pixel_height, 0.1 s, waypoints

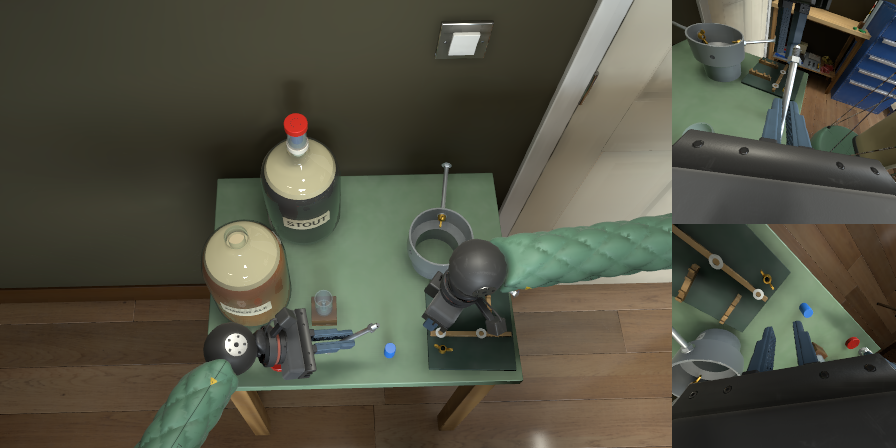R 177 1155 385, -19 98 -6, -57 -16 -81, 24. L 16 1153 343, 92 34 18, 19 0 -98, 8. Base. Camera 1297, 0 90 44, 100 0 0

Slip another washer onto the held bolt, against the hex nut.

R438318121506473493500 L345338144500500500492 B500500500
